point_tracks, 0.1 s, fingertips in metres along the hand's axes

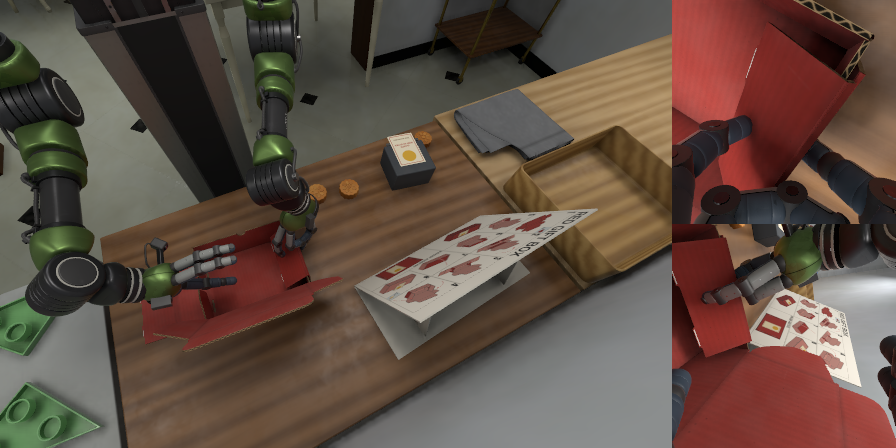R -208 88 583, 92 -15 37, 26 -47 -84, 126, tips 0 -75 145, 12 74 147, -12 74 146. L -98 59 731, -16 72 68, 70 -40 59, 5, tips 0 19 147, 12 -30 151, -12 22 97. Base. Camera 736, 3 -47 -88
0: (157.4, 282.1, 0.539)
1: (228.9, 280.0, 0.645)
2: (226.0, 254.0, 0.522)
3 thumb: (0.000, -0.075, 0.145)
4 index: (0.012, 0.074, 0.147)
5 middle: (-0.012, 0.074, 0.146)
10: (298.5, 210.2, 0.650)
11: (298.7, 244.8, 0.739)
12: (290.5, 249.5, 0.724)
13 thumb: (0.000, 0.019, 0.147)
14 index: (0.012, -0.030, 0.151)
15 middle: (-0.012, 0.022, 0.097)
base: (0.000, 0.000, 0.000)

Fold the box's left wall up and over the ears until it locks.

0: (191.6, 282.1, 0.568)
1: (256.3, 278.5, 0.670)
2: (256.0, 255.5, 0.544)
3 thumb: (0.000, -0.075, 0.146)
10: (298.2, 211.5, 0.654)
11: (297.8, 246.1, 0.742)
12: (291.4, 249.8, 0.730)
13 thumb: (0.000, 0.012, 0.145)
14 index: (0.012, -0.010, 0.147)
